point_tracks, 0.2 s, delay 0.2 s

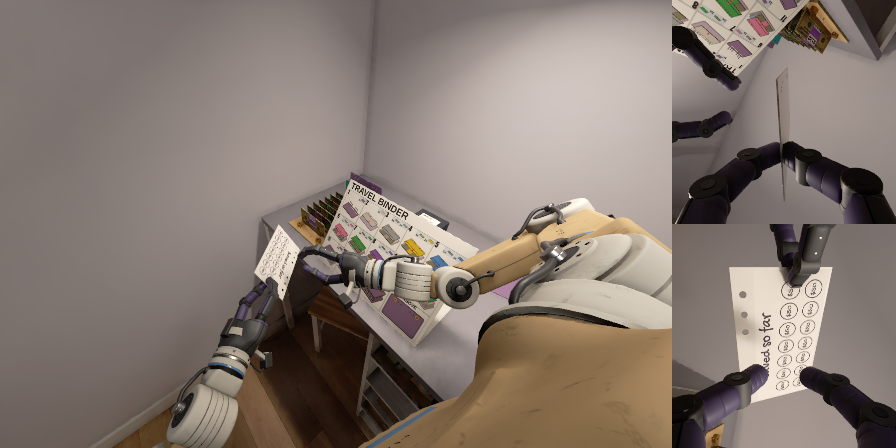R -68 88 573, -91 -8 41, -18 -80 -57, 24, tips 0 -21 146, 0 20 147. L -148 127 534, 15 -61 78, -85 33 41, 0, tips 0 4 145, 0 -6 146. Base. Head -40 39. Camera 667, 0 -77 -63
0: (354.8, 270.0, 0.524)
1: (307.5, 268.4, 0.586)
2: (302.6, 254.7, 0.561)
3: (0.000, -0.021, 0.146)
4: (0.000, 0.020, 0.147)
10: (240.0, 337.6, 0.440)
11: (261.5, 284.1, 0.538)
12: (268.4, 282.0, 0.530)
13: (0.000, 0.004, 0.145)
14: (0.000, -0.006, 0.146)
base: (0.000, 0.000, 0.000)
head: (-0.701, 0.681)

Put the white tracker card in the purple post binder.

0: (351.0, 254.0, 0.512)
1: (304.8, 267.3, 0.570)
2: (296.2, 253.4, 0.547)
3: (0.000, -0.020, 0.146)
10: (240.3, 337.3, 0.441)
11: (260.4, 281.5, 0.534)
12: (269.6, 284.1, 0.535)
13: (0.000, -0.025, 0.124)
14: (0.000, 0.036, 0.112)
head: (-0.699, 0.681)
